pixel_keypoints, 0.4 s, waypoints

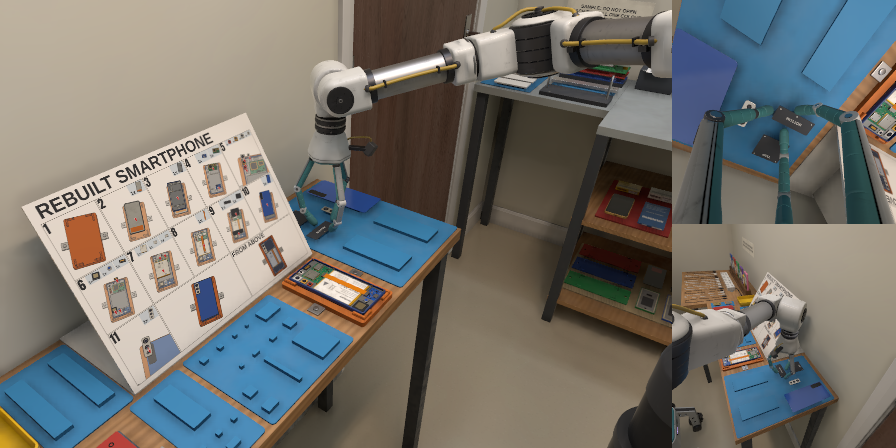R -20 -5 1104, -4 87 49, -56 39 -73, 37, tips 0 -25 199, 21 13 199, -21 13 199. Base. Camera 612, 1 -84 -54

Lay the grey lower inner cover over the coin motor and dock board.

R492419502496489500483504504t500503500i499499500m501499500 B500500500
